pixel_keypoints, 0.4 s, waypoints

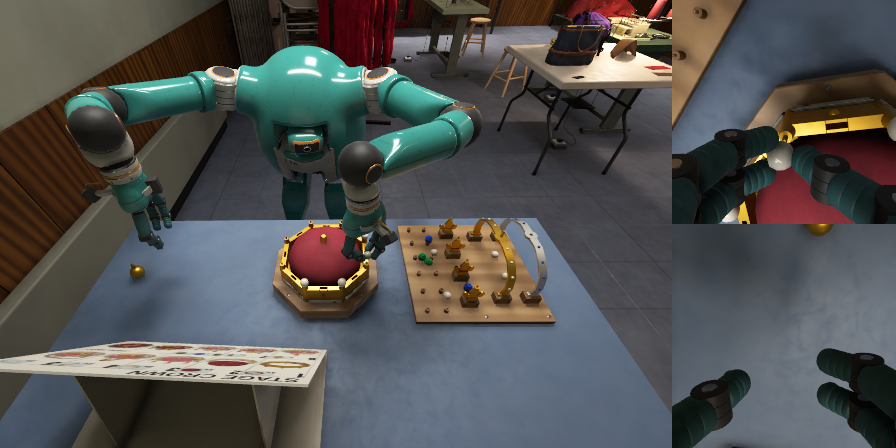R -374 18 640, 1 71 70, -27 -67 69, 40, tips 0 -29 146, 12 28 147, -12 28 147. L 65 63 647, 12 67 73, -84 46 -29, 7, tips 0 13 145, 12 -11 146, -12 -12 146. Base. Camera 1421, -2 -72 -70

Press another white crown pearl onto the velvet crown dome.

R297444500322528496326496503t500500500i500500500m500500500 L527491513525551513532544510t500491496i500507497m500507497 B500500500
